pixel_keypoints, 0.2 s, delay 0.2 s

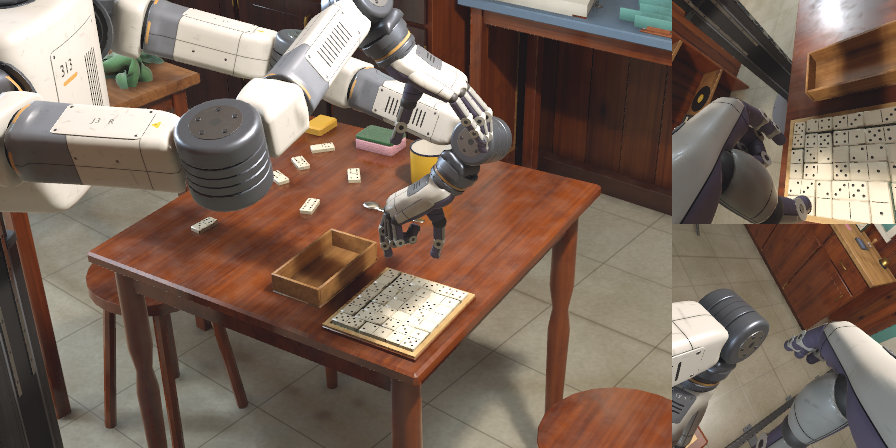R 142 -119 1430, 5 87 49, 99 2 -14, 96, tips 15 -12 123, 21 106 124, 4 106 125, -13 107 122, -28 104 102. L 118 40 1625, 5 87 49, 99 1 -12, 38, tips 15 -10 124, 15 -83 126, 6 -43 75, -10 -40 66, -21 -39 60. Base. Camera 983, -5 -87 -49

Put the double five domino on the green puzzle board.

R601246500 L581425496598527498565528496t500501500i501499500m500500500r500500500l500500500 B500500500
